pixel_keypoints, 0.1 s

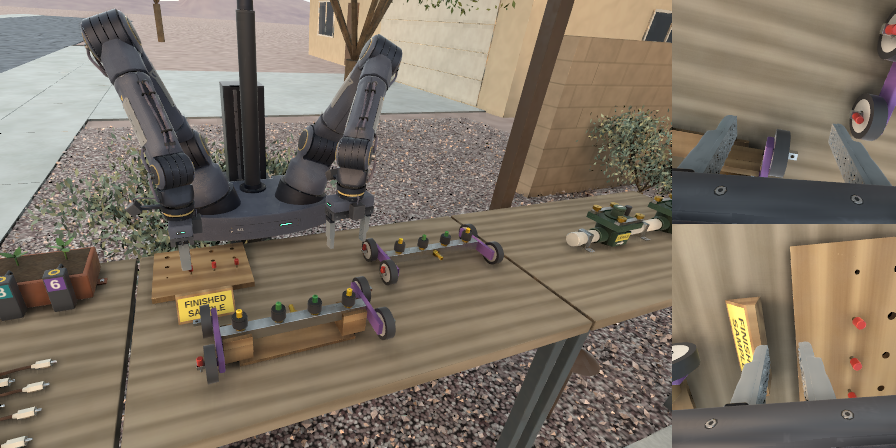R -353 87 897, -6 88 47, -36 -46 81, 26. L 27 38 962, -6 88 47, 88 -17 44, 82. Base. Camera 641, 6 -88 -47

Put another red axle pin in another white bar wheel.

R344479553351550551350536549 L513457500 B500500500
